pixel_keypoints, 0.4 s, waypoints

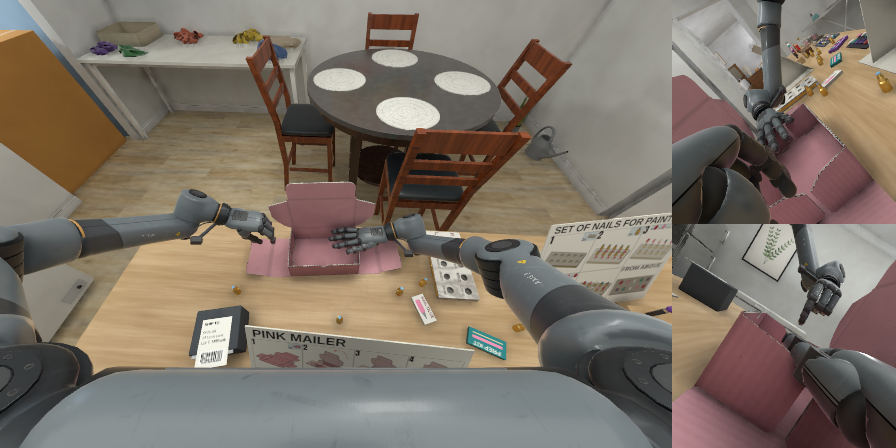R 67 103 813, -48 60 64, -88 -31 -37, 27, tips 59 103 74, 33 140 100, 6 153 101, -22 146 93. L -225 50 716, 27 55 79, -96 19 20, 17, tips 17 -23 124, 26 -69 125, 6 -44 75, -13 -40 66. Base. Head 0 54. Camera 720, 0 -58 -81

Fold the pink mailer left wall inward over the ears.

R537518513524549513511543509t503498500i501503497m500500500r500501499 L385494511409526508421521498t500500500i500500500m500500501r500500499 B500500500 E500500
